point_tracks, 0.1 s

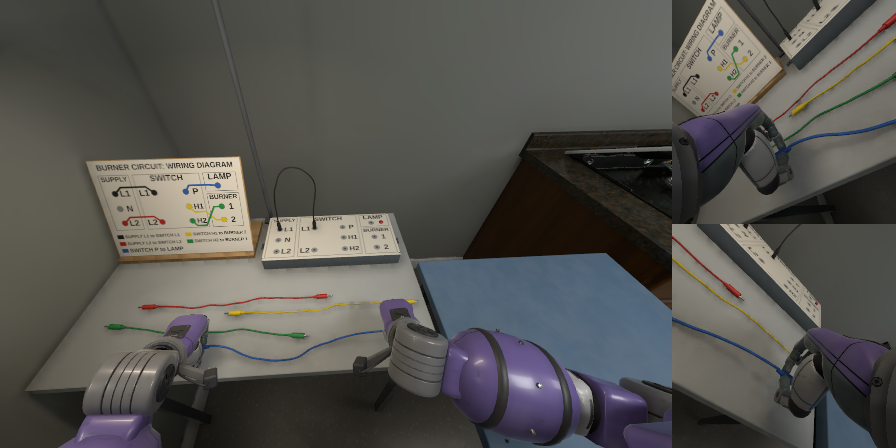R 126 246 523, 17 71 69, -2 -69 72, 0, tips 18 36 105, 19 57 107, 7 44 63, -10 42 56. L -290 269 500, -17 73 67, 16 69 -71, 0, tips 17 -35 105, 19 -56 108, 7 -45 63, -10 -43 56. Base. Head -3 44. Camera 571, 0 -72 -69
0: (390.5, 307.7, 0.441)
1: (391.7, 336.6, 0.516)
2: (390.0, 327.4, 0.531)
3: (0.018, 0.036, 0.105)
4: (0.019, 0.057, 0.107)
5: (0.007, 0.044, 0.063)
6: (-0.010, 0.042, 0.056)
10: (186.4, 323.6, 0.420)
11: (199.5, 353.0, 0.493)
12: (201.8, 342.9, 0.507)
13: (0.017, -0.035, 0.105)
14: (0.019, -0.056, 0.108)
15: (0.007, -0.045, 0.063)
16: (-0.010, -0.043, 0.056)
base: (0.000, 0.000, 0.000)
head: (-0.052, 0.767)

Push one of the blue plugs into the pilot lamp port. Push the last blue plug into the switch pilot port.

0: (385.1, 283.7, 0.432)
1: (385.2, 317.6, 0.506)
2: (384.7, 308.9, 0.520)
3: (0.018, 0.040, 0.104)
4: (0.020, 0.051, 0.104)
5: (0.007, 0.045, 0.063)
10: (193.7, 296.6, 0.419)
11: (207.4, 330.8, 0.491)
12: (208.3, 321.7, 0.505)
13: (0.019, -0.040, 0.104)
14: (0.020, -0.050, 0.104)
head: (-0.051, 0.766)
